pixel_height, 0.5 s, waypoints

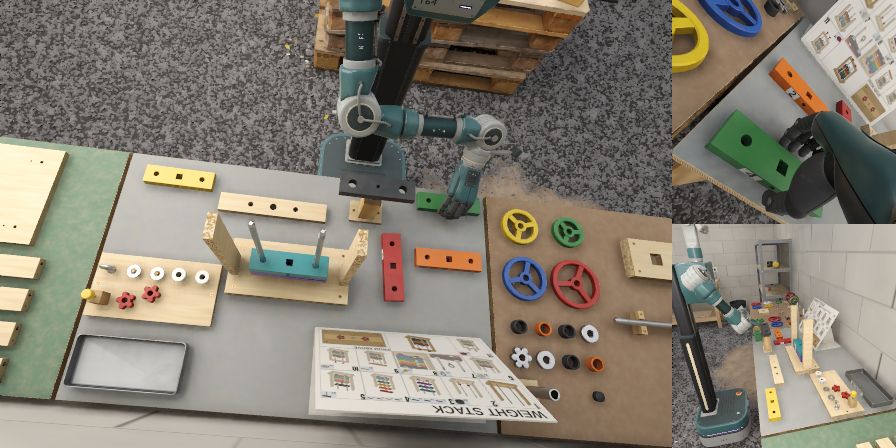R 421 910 411, -15 99 1, -7 0 -100, 58, tips 15 10 124, 21 83 125, 4 84 126, -13 84 122, -28 86 109. Base. Camera 933, 10 93 34, 99 -10 0

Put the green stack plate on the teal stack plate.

R449202017500500500492t500506500i500494500m500494500r500495500l500495500 B500500500
